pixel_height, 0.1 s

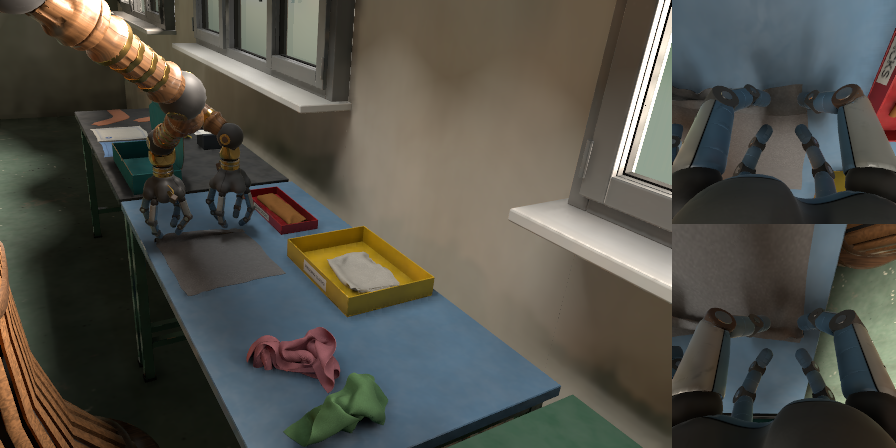R -490 750 1614, -2 100 4, -96 -3 26, 60, tips 0 -40 178, 40 0 179, 0 40 178, -40 0 179. L -307 750 1714, -2 100 4, 28 -3 96, 60, tips 0 39 178, 39 0 179, 0 -40 179, -40 0 179. Base. Camera 808, 2 40 92, 100 -6 0

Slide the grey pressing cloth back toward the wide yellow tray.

R166226059499500500501t500501500i500500500m500500500r500500500 L230216061500500500501t500500500i500500500m500500500r500500500 B500500500
